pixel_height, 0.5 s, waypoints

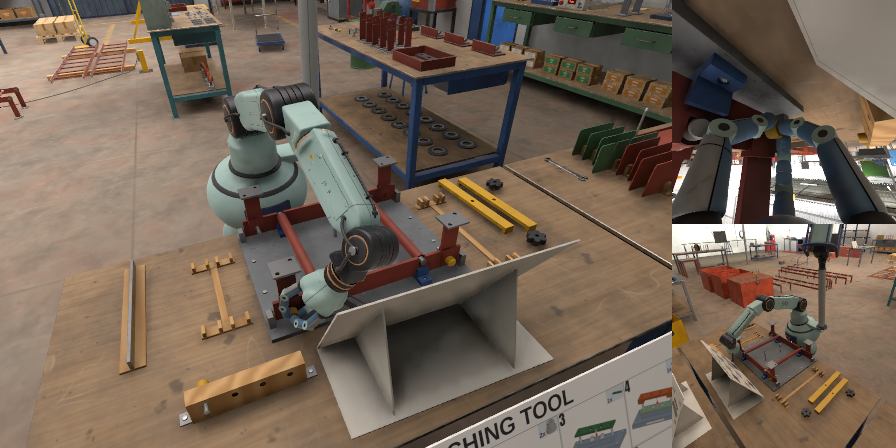R -108 623 546, -59 80 11, -57 -32 -76, 9, tips 0 -19 145, 1 1 144, -15 8 146. Base. Camera 676, -2 58 81, 100 4 0

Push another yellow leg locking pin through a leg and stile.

R294316053500500500505t500496500i503502500m497501500 B500500500
